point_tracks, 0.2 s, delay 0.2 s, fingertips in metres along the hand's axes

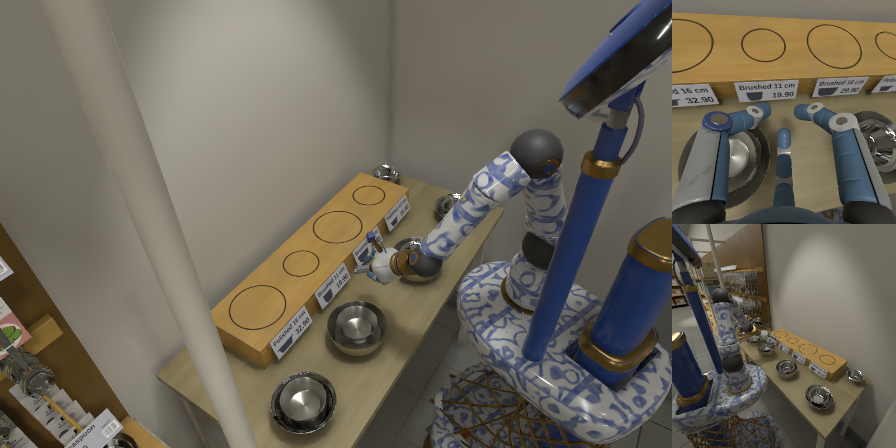R 82 118 1287, -48 14 87, 86 -12 49, 30, tips 0 -25 147, 19 11 147, -19 11 147. Camera 1107, -5 -76 -65
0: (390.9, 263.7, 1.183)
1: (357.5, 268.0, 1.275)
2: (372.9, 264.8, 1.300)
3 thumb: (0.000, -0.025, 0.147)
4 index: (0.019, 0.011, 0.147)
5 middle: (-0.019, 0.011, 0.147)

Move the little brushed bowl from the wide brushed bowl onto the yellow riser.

0: (386.1, 261.5, 1.211)
1: (356.7, 284.8, 1.280)
2: (365.8, 283.4, 1.300)
3 thumb: (0.000, -0.016, 0.143)
4 index: (0.008, 0.004, 0.142)
5 middle: (-0.008, 0.004, 0.142)
